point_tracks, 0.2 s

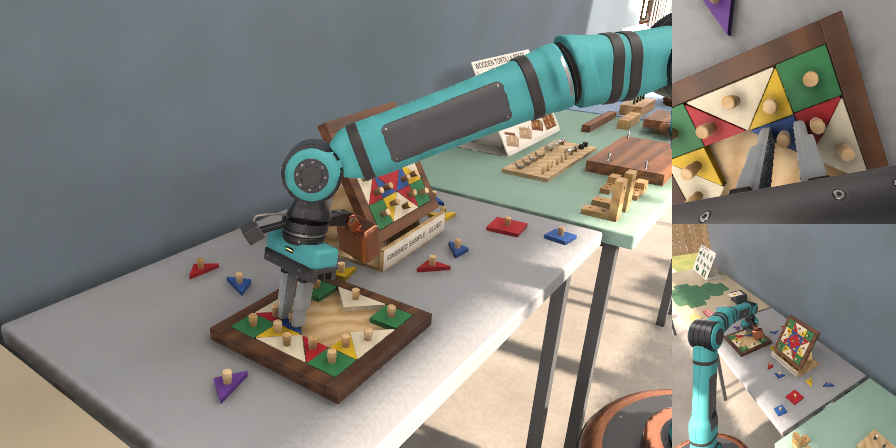R -67 137 930, -15 96 25, -69 -28 66, 22. Base. Camera 526, 1 -92 -39
0: (301.9, 238.2, 0.900)
1: (300.1, 318.5, 0.916)
2: (282.4, 308.1, 0.944)
base: (0.000, 0.000, 0.000)

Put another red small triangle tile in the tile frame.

0: (301.5, 231.6, 0.895)
1: (300.7, 313.0, 0.909)
2: (280.8, 301.5, 0.940)
